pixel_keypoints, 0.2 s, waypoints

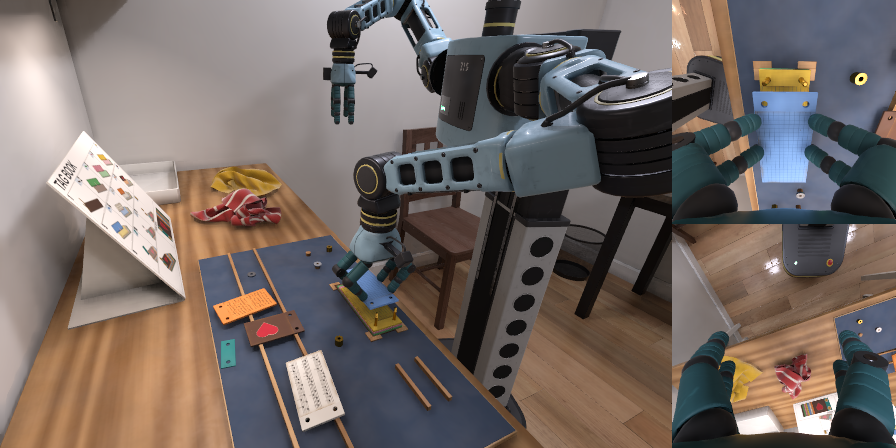R 16 -305 980, -2 90 43, 8 43 -90, 112, tips 19 -66 131, 19 66 131, -19 66 131, -19 -66 131. L 66 123 637, -2 90 44, -91 16 -38, 42, tips 19 30 115, 19 -28 114, -19 -28 114, -19 30 115. Base. Camera 440, 2 -90 -43

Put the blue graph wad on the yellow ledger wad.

R506268500503332500507343500 L541513497524605502546595493t500488495i500519491m500519491r500480491
